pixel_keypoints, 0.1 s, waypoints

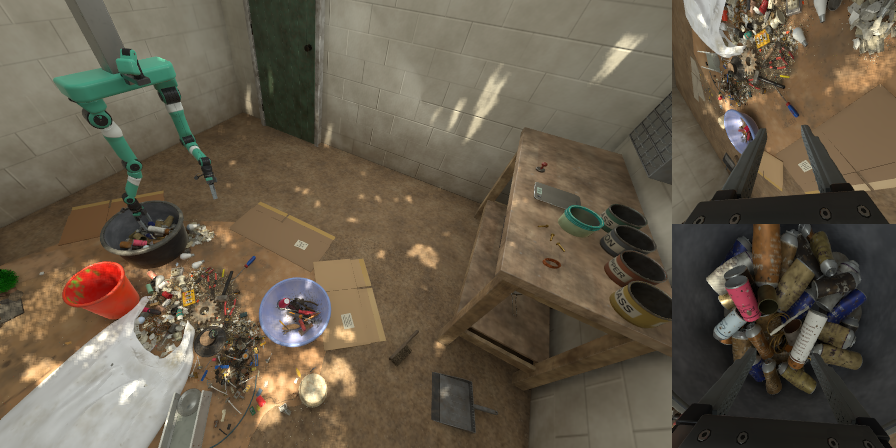R -1349 2 1831, -1 70 71, -16 -71 69, 80. L -840 -186 1776, 18 96 24, -29 -18 94, 50. Base. Camera 1716, 7 -67 -74

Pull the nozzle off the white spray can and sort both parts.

R291473458291501442298489450 L374433500380458500378459500 B500500500
